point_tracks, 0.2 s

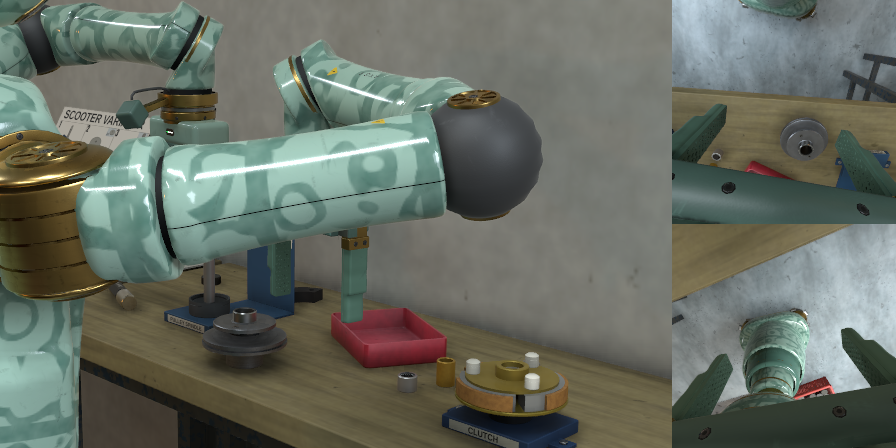R -21 72 1099, -1 98 20, 61 16 -78, 110. L -173 -4 1298, -1 98 20, -60 -17 79, 110. Base. Camera 472, 1 -98 -19
0: (315.0, 176.9, 1.075)
1: (277.0, 281.7, 1.149)
2: (354.0, 309.6, 1.049)
10: (187.3, 118.3, 1.273)
11: (163.6, 210.6, 1.349)
12: (217.4, 228.6, 1.246)
base: (0.000, 0.000, 0.000)

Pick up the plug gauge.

0: (313.8, 177.0, 1.078)
1: (275.8, 281.5, 1.152)
2: (352.6, 309.4, 1.051)
10: (187.0, 118.8, 1.276)
11: (163.4, 211.1, 1.351)
12: (217.1, 228.8, 1.249)
base: (0.014, 0.027, 0.015)
